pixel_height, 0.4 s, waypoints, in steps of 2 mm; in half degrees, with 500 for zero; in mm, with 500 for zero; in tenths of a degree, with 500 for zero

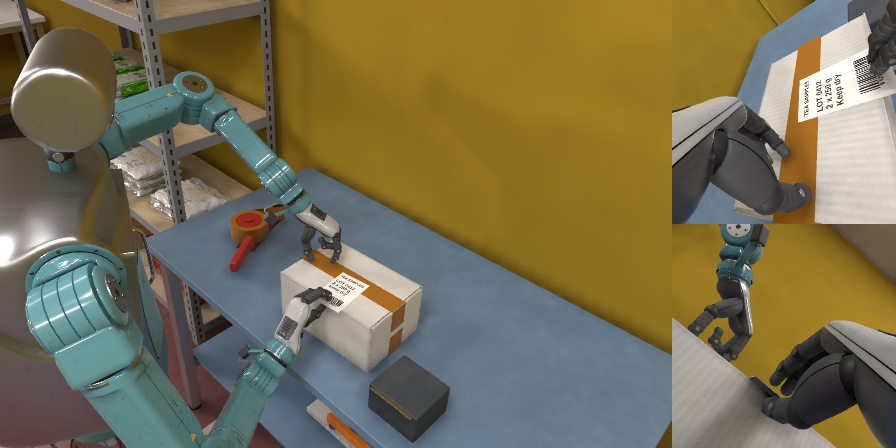R -14 808 893, 60 26 75, 16 -97 20, 14, tips 15 32 124, 21 60 126, 4 60 126. L -15 797 1037, -1 100 0, -99 -1 13, 22, tips 15 -21 124, 15 -72 125, 7 -43 74. Base. Camera 1707, 1 56 83, 100 -2 0

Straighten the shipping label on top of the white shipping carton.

R321301449500500500486t500507500i500490500m500490500 L321258453500500501503t500500500i500493500m500500500 B500500500
